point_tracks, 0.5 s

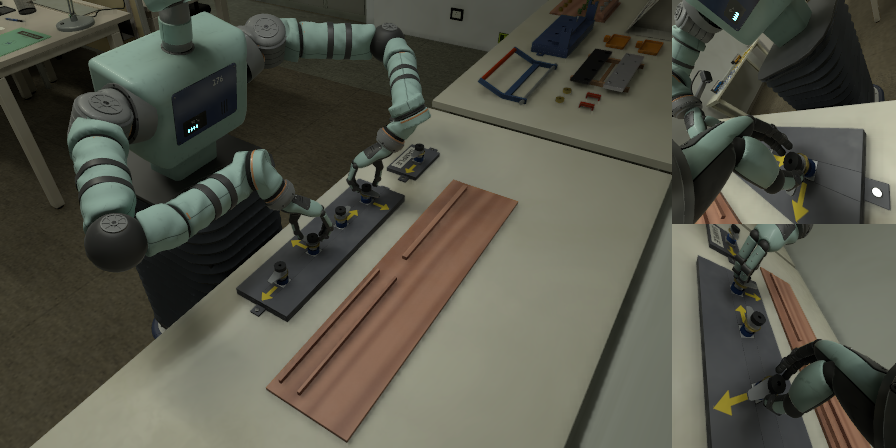R -53 23 1118, 3 76 64, 100 -3 -1, 30, tips 13 18 104, 20 61 105, 6 61 105. L 71 -93 1245, 5 76 65, 96 -23 19, 30, tips 12 -19 104, 20 -60 105, 5 -61 105. Base. Camera 795, -5 -76 -65
0: (306.0, 188.2, 1.041)
1: (298.1, 234.3, 1.119)
2: (321.7, 233.6, 1.118)
3: (0.013, 0.018, 0.104)
4: (0.020, 0.061, 0.105)
5: (0.006, 0.061, 0.105)
10: (364.5, 139.8, 1.166)
11: (375.3, 181.4, 1.249)
12: (355.4, 185.9, 1.240)
13: (0.012, -0.019, 0.104)
14: (0.020, -0.060, 0.105)
15: (0.005, -0.061, 0.105)
base: (0.000, 0.000, 0.000)

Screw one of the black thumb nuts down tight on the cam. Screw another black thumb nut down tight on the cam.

0: (306.3, 188.7, 1.039)
1: (304.4, 241.7, 1.100)
2: (316.5, 227.5, 1.132)
5: (0.006, 0.060, 0.105)
10: (364.5, 140.0, 1.167)
11: (366.9, 177.4, 1.264)
12: (363.2, 190.1, 1.227)
13: (0.012, -0.018, 0.104)
